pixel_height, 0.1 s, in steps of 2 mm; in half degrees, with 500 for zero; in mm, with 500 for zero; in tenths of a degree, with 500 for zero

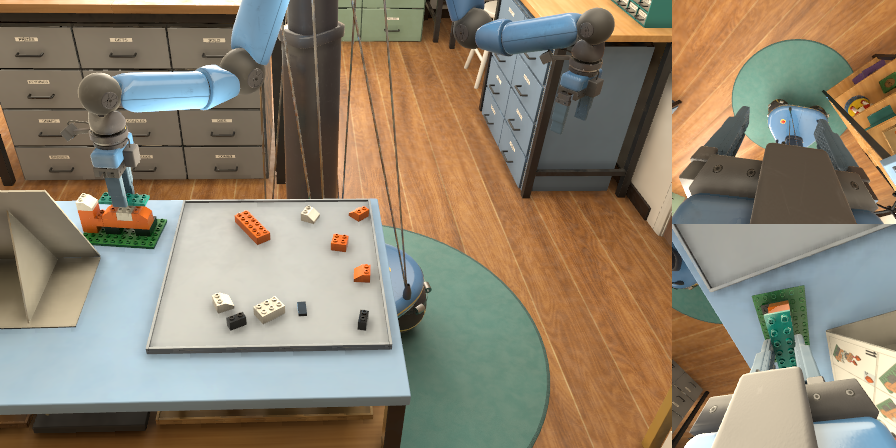R -415 741 1064, 0 100 0, -8 0 -100, 31. L 560 691 1330, 0 100 0, -74 0 -67, 94. Base. Camera 1698, 1 60 80, 100 -2 0

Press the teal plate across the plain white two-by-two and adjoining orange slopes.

R123199473500500500470 B500500500
